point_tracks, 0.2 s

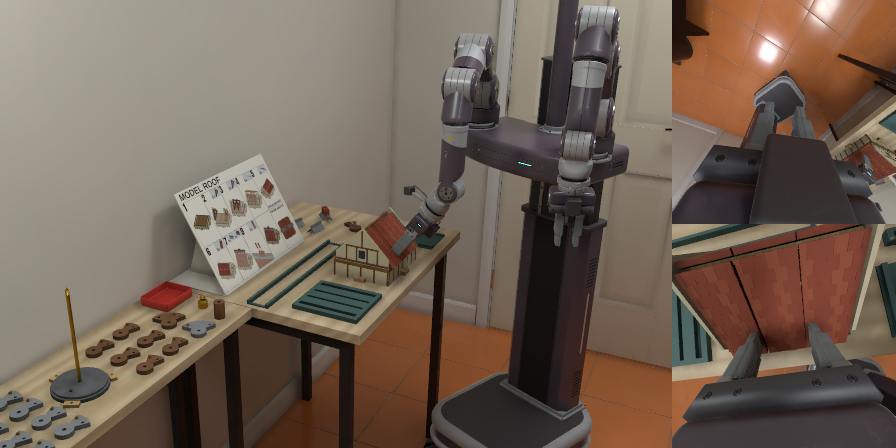R 188 58 2170, -52 66 53, 45 -32 84, 66. L 526 36 1765, 1 91 40, -99 -5 14, 28. Base. Camera 948, 0 -93 -37
0: (426.9, 215.1, 2.106)
1: (395.9, 249.0, 2.134)
2: (407.5, 238.6, 2.206)
10: (571.4, 189.6, 1.716)
11: (554.5, 238.0, 1.768)
12: (576.4, 239.2, 1.761)
base: (0.000, 0.000, 0.000)

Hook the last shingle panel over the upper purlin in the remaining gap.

0: (427.1, 208.3, 2.096)
1: (395.9, 242.2, 2.127)
2: (408.9, 232.5, 2.197)
10: (571.2, 189.6, 1.717)
11: (554.4, 238.0, 1.768)
12: (576.3, 239.2, 1.761)
